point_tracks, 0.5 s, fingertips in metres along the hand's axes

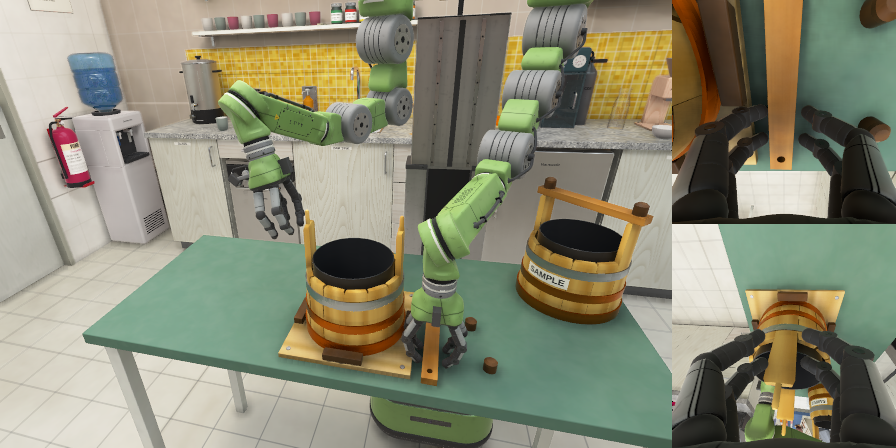R -103 4 791, 30 93 22, 26 -30 92, 40, tips 19 -28 146, 18 28 147, -18 28 146, -18 -28 146. L 190 252 744, 3 90 43, 96 9 -26, 37, tips 18 26 146, 18 -26 146, -18 -27 146, -18 26 146. Base. Camera 1370, -4 -90 -43
0: (266.1, 170.0, 0.765)
1: (280.2, 229.5, 0.763)
2: (291.1, 220.7, 0.818)
3 thumb: (0.019, -0.028, 0.146)
4 index: (0.018, 0.028, 0.147)
5 middle: (-0.018, 0.028, 0.146)
6 ring: (-0.018, -0.028, 0.146)
10: (436.4, 301.3, 0.692)
11: (446.5, 353.7, 0.736)
12: (416.9, 348.7, 0.751)
13 thumb: (0.018, 0.026, 0.146)
14 index: (0.018, -0.026, 0.146)
15 middle: (-0.018, -0.027, 0.146)
16 ring: (-0.018, 0.026, 0.146)
base: (0.000, 0.000, 0.000)

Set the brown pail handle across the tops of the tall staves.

0: (266.0, 170.0, 0.765)
1: (280.2, 229.5, 0.764)
2: (291.1, 220.8, 0.818)
3 thumb: (0.019, -0.027, 0.146)
10: (436.5, 302.8, 0.694)
11: (440.2, 353.7, 0.741)
12: (423.7, 351.0, 0.749)
13 thumb: (0.018, 0.020, 0.147)
14 index: (0.018, -0.022, 0.147)
15 middle: (-0.018, -0.018, 0.147)
16 ring: (-0.018, 0.019, 0.146)
